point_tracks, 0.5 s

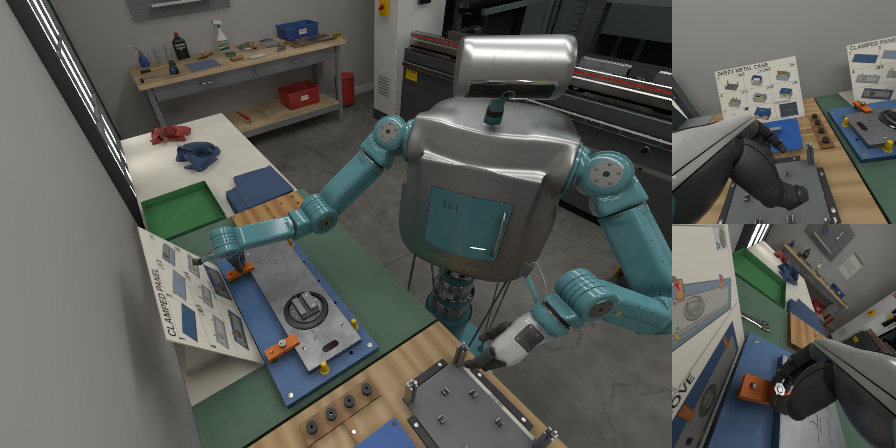R -305 133 1078, 7 76 65, -16 -63 76, 11, tips 13 32 124, 24 58 126, 6 57 125. L 284 255 684, -32 46 83, 65 -53 54, 37, tips 15 -11 124, 15 -82 126, 6 -44 74. Base. Camera 828, -7 -76 -65
0: (228.5, 237.2, 1.001)
1: (238.6, 268.4, 1.066)
2: (239.2, 261.4, 1.090)
3: (0.013, 0.032, 0.124)
4: (0.024, 0.058, 0.126)
5: (0.006, 0.057, 0.125)
10: (521.9, 338.8, 0.584)
11: (481.9, 339.5, 0.699)
12: (469.9, 360.2, 0.668)
13: (0.015, -0.011, 0.124)
14: (0.015, -0.082, 0.126)
15: (0.006, -0.044, 0.074)
base: (0.000, 0.000, 0.000)

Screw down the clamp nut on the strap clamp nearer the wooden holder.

0: (228.0, 237.2, 1.001)
1: (244.0, 266.9, 1.070)
2: (232.7, 263.1, 1.086)
3: (0.014, 0.025, 0.124)
4: (0.024, 0.067, 0.126)
5: (0.006, 0.067, 0.125)
10: (521.7, 338.9, 0.585)
11: (481.7, 339.4, 0.700)
12: (469.6, 360.3, 0.668)
14: (0.016, -0.081, 0.126)
15: (0.006, -0.044, 0.075)
